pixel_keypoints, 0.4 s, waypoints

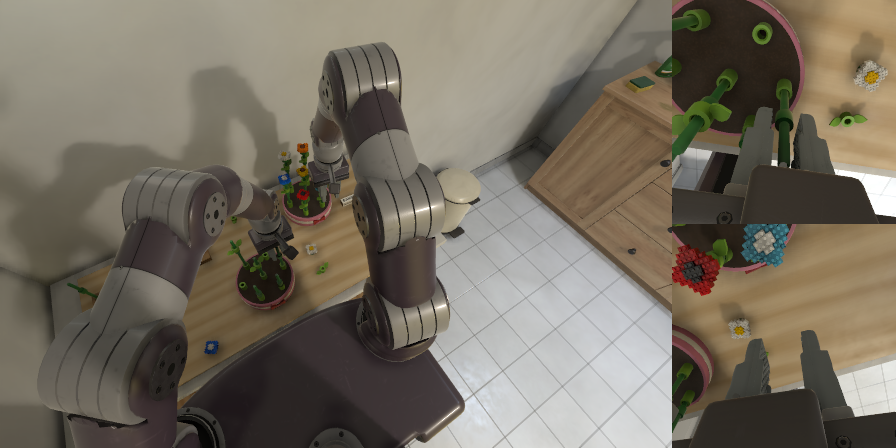R -19 -84 842, 0 52 85, 94 -30 18, 28. L -157 76 811, 0 52 85, 86 -44 27, 20. Base. Camera 885, 0 -52 -85

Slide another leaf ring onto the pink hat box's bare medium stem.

R491410500 L433504493448533494435544494 B500500500
